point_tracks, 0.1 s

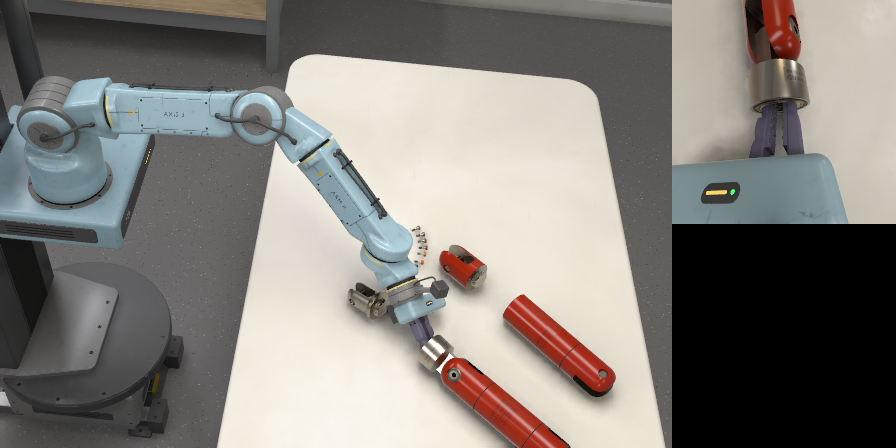R 164 219 1549, 38 92 -13, -65 16 -75, 9. Base. Camera 1317, 6 -67 -74
0: (400.7, 283.3, 1.564)
1: (431.1, 343.1, 1.560)
2: (422.1, 347.3, 1.538)
base: (0.000, 0.000, 0.000)

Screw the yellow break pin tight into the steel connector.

0: (400.1, 285.5, 1.559)
1: (432.8, 344.0, 1.558)
2: (422.2, 349.7, 1.536)
